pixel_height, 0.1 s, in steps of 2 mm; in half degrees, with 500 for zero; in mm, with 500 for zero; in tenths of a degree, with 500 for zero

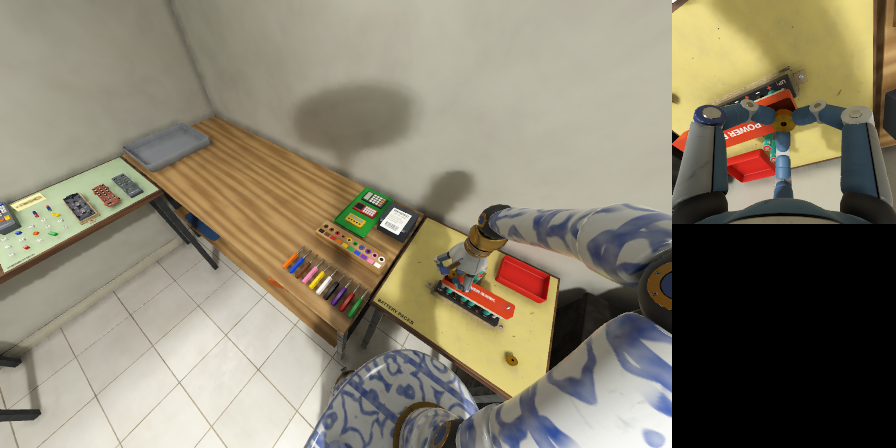R 346 613 304, 1 100 0, 2 0 100, 21, tips 0 -19 131, 15 10 131, -16 8 131. Base. Camera 1504, 0 77 63, 100 0 0

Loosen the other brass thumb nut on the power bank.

R451275446500442500485t500504497i495494496m507497496 B500500500
